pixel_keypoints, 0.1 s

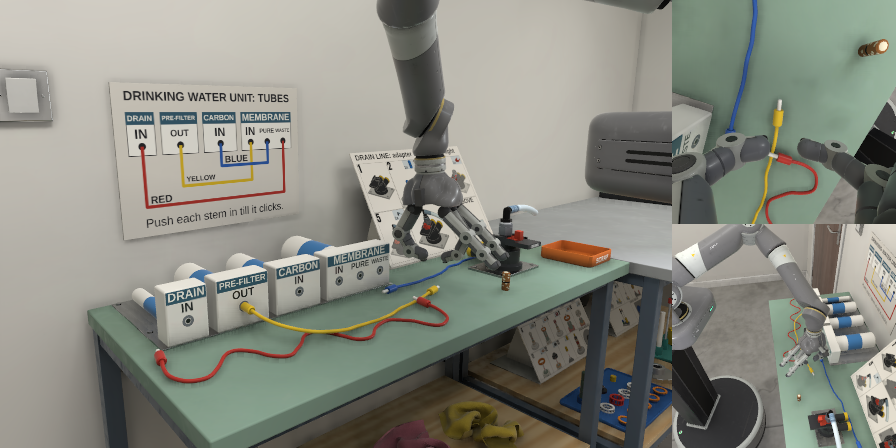R 196 71 1023, 9 97 21, 84 4 -54, 27, tips 0 -27 158, 30 124 157, 0 24 160, -30 125 157. Camera 356, -1 -98 -21

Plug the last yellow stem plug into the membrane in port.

R593468502587555500606558503t500500500i500500500m500500500r500500500
